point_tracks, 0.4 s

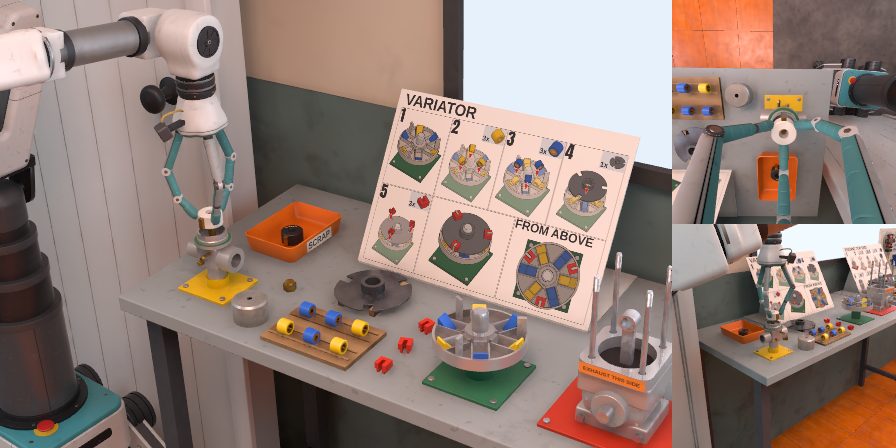R -202 -20 1797, 5 88 47, -42 -41 81, 34, tips 0 -24 199, 20 12 199, -20 11 199. Camera 952, -5 -88 -47
0: (201.4, 142.2, 1.741)
1: (214.6, 217.5, 1.775)
2: (203.4, 204.0, 1.819)
3: (0.000, -0.024, 0.199)
4: (0.020, 0.012, 0.199)
5: (-0.020, 0.011, 0.199)

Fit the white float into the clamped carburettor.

0: (202.6, 154.2, 1.750)
1: (214.2, 226.9, 1.790)
2: (206.2, 217.0, 1.822)
3: (0.000, -0.017, 0.198)
4: (0.011, 0.006, 0.197)
5: (-0.011, 0.007, 0.197)
